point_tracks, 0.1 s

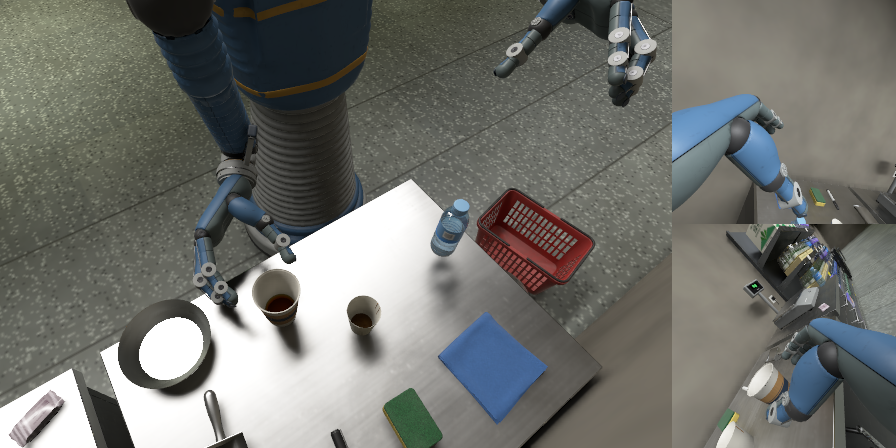R -153 97 788, 62 76 -19, -76 53 -37, 110, tips 27 8 198, 37 143 200, 7 144 200, -22 144 194. L 373 -256 671, -50 87 -6, -67 -34 66, 154, tips 26 17 196, 37 -167 198, 7 -168 200, -22 -169 194. Camera 797, 2 -56 -83
0: (222.4, 225.6, 0.810)
1: (283.8, 253.8, 0.812)
2: (228.6, 291.8, 0.763)
3: (0.027, 0.008, 0.198)
4: (0.037, 0.143, 0.200)
5: (0.007, 0.144, 0.200)
6: (-0.022, 0.144, 0.194)
10: (590.2, 10.8, 0.678)
11: (507.9, 66.2, 0.729)
12: (616.0, 75.5, 0.614)
13: (0.026, 0.017, 0.196)
14: (0.037, -0.167, 0.198)
15: (0.007, -0.168, 0.200)
16: (-0.022, -0.169, 0.194)

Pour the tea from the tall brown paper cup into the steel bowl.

0: (231.4, 237.7, 0.805)
1: (291.4, 267.4, 0.805)
2: (240.1, 303.7, 0.760)
3: (0.027, 0.013, 0.198)
4: (0.037, 0.139, 0.200)
5: (0.007, 0.139, 0.200)
6: (-0.022, 0.139, 0.194)
10: (590.3, 11.0, 0.678)
11: (507.9, 66.4, 0.729)
12: (616.0, 75.7, 0.614)
